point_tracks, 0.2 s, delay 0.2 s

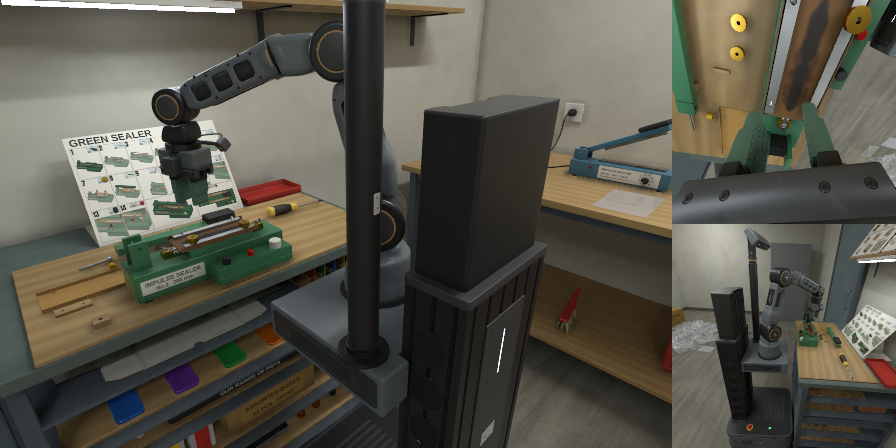R -308 -59 881, 2 92 39, 90 15 -40, 37. Base. Camera 467, -2 -92 -39
0: (181.5, 139.1, 0.834)
1: (180.6, 193.7, 0.892)
2: (200.8, 197.0, 0.869)
base: (0.000, 0.000, 0.000)

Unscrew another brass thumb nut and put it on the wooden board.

0: (179.0, 158.8, 0.794)
1: (188.2, 211.9, 0.865)
2: (188.7, 221.6, 0.816)
